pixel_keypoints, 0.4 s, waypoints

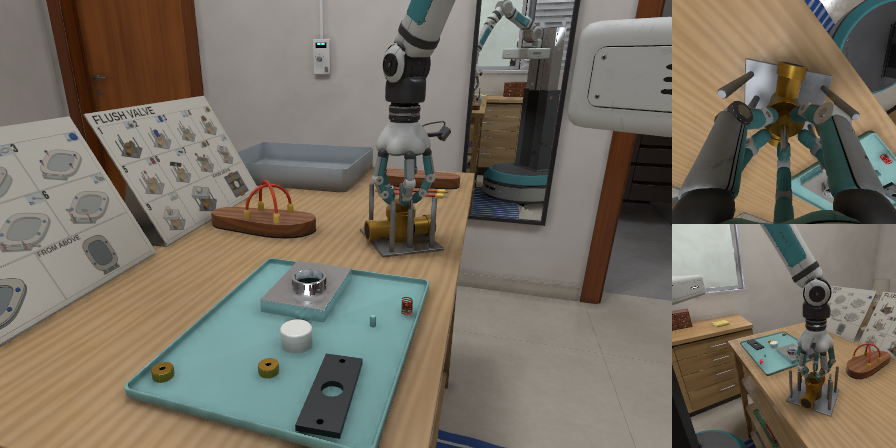R 132 -58 937, 1 94 34, -48 31 -82, 36, tips 0 -25 147, 25 -8 147, 15 21 146, -16 21 146, -25 -8 147. Base. Camera 372, -1 -94 -35

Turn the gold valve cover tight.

R566372501565456494563463510t500503499i496502500m496495501r503498500l503501500
